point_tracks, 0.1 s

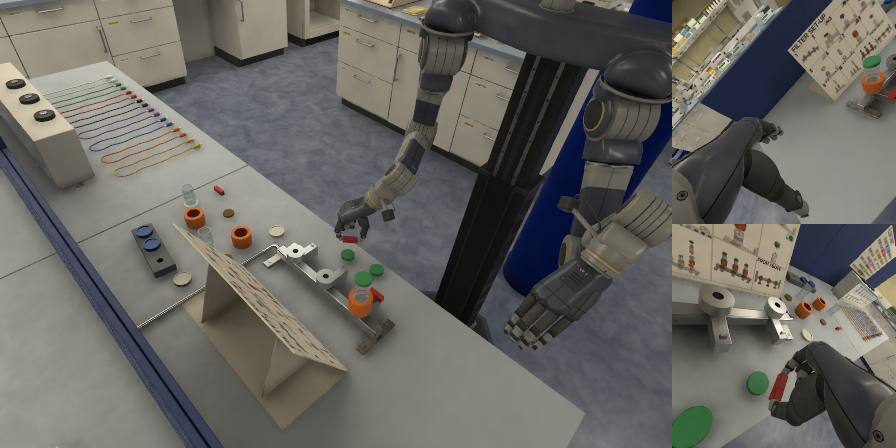R 41 39 1185, -4 73 68, -100 -7 1, 25, tips 15 19 124, 15 72 125, 7 45 63, -10 41 57, -22 41 51. L 354 167 727, -4 73 68, 88 -30 38, 96, tips 15 12 123, 21 -106 124, 4 -106 125, -13 -107 122, -28 -104 102. Base. Camera 895, 4 -73 -68
0: (352.0, 204.8, 1.104)
1: (356.8, 236.9, 1.185)
2: (341.3, 235.9, 1.185)
3: (0.015, 0.019, 0.124)
4: (0.015, 0.072, 0.125)
5: (0.007, 0.045, 0.063)
6: (-0.010, 0.041, 0.057)
7: (-0.022, 0.041, 0.051)
10: (563.4, 273.7, 0.645)
11: (556.7, 305.0, 0.749)
12: (511.3, 330.4, 0.706)
13: (0.015, 0.012, 0.123)
14: (0.021, -0.106, 0.124)
15: (0.004, -0.106, 0.125)
16: (-0.013, -0.107, 0.122)
17: (-0.028, -0.104, 0.102)
base: (0.000, 0.000, 0.000)

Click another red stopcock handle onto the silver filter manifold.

0: (351.8, 200.8, 1.076)
1: (354.0, 234.4, 1.155)
2: (343.7, 232.6, 1.159)
3: (0.016, 0.034, 0.121)
4: (0.016, 0.059, 0.122)
6: (-0.010, 0.042, 0.056)
7: (-0.021, 0.040, 0.052)
10: (563.3, 273.8, 0.645)
11: (556.7, 305.1, 0.749)
12: (511.3, 330.5, 0.705)
